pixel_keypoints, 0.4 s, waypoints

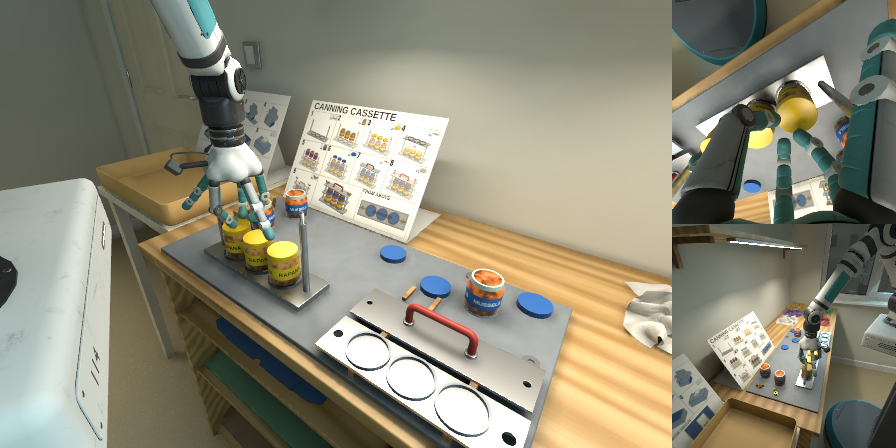R -189 -13 676, 1 88 48, 53 -41 74, 24, tips 0 -20 146, 113 -36 130, 12 16 146, -11 16 146, -108 -35 133. Base. Camera 1252, -1 -88 -48

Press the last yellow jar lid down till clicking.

R390416533391507528408492534t500500500i501500500m501502500r500501500l496499496 B500500500
